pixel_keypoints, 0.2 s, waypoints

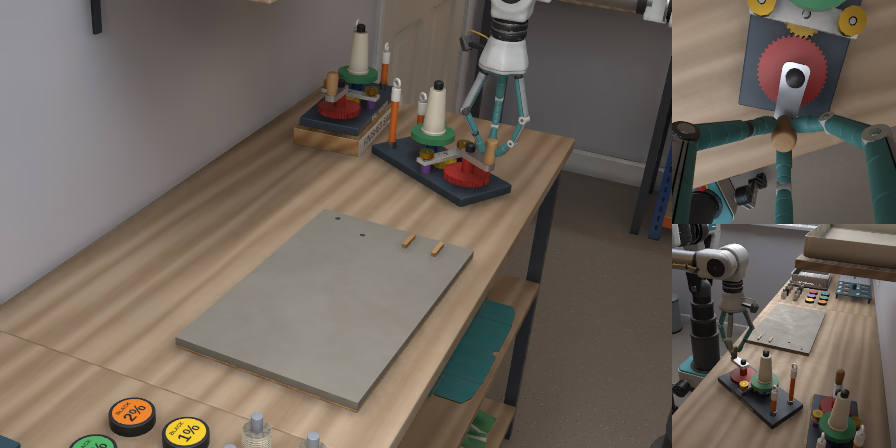R 274 -136 1642, -6 87 49, 96 -8 27, 16, tips 0 -13 199, 11 7 199, -14 8 199. Base. Camera 746, 6 -88 -47

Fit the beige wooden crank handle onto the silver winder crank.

R662290501647385501657385499t500499500i500500501m501500500 B500500500
